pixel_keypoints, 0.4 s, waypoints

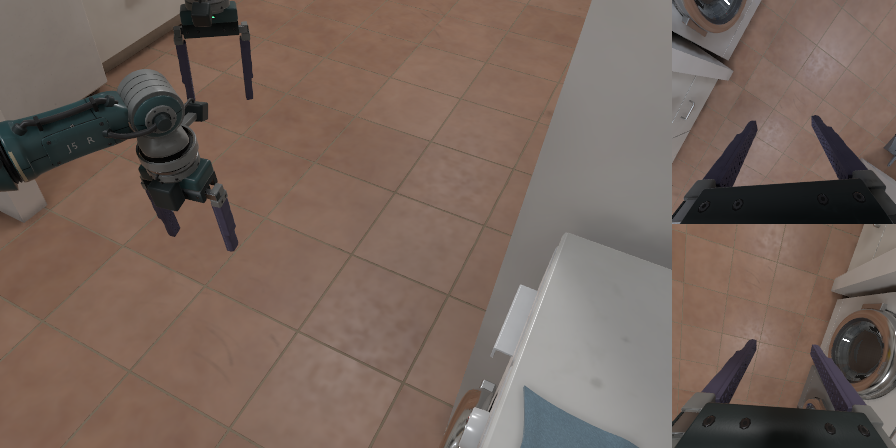R -186 14 802, 6 63 78, 94 22 -25, 80. L -186 -209 932, 1 79 62, -98 12 -14, 80. Camera 1433, 1 -69 -73

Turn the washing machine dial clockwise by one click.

R356508599 L384281583
